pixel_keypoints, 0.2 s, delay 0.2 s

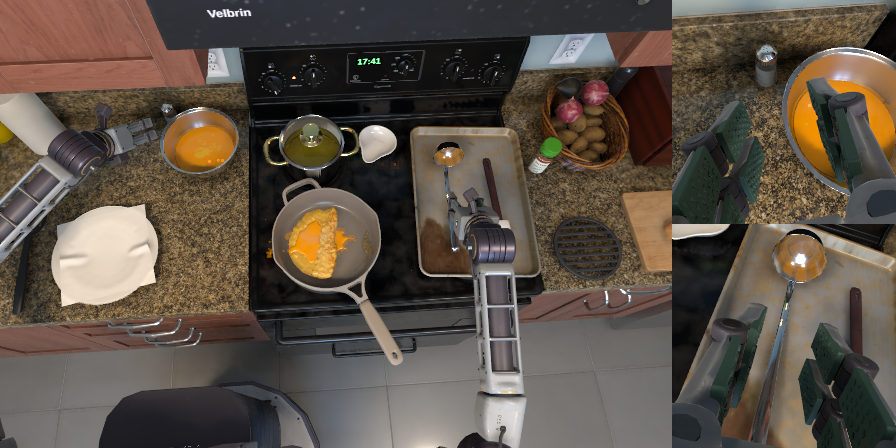R 303 -48 1121, 0 -40 92, 100 0 0, 38. L -485 -226 1145, 15 -37 92, 96 -17 -23, 46. Camera 1179, 2 -38 -92

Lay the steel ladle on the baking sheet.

R644512418615480427641480427 L244400430290377436266386437
